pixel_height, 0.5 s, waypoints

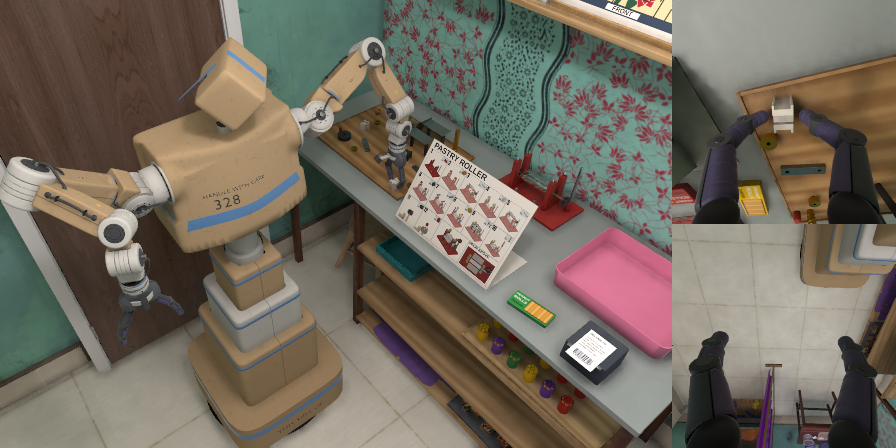R -464 1116 813, 0 100 0, 80 0 60, 126, tips 0 -74 146, 0 74 147. L 193 1304 1577, 0 100 0, -44 0 90, 35, tips 0 26 146, 0 -26 147. Base. Camera 1345, -1 69 72, 100 2 0

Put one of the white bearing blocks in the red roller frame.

R151324229500500500500 L394180041500500500485t500494500i500505500 B500500500
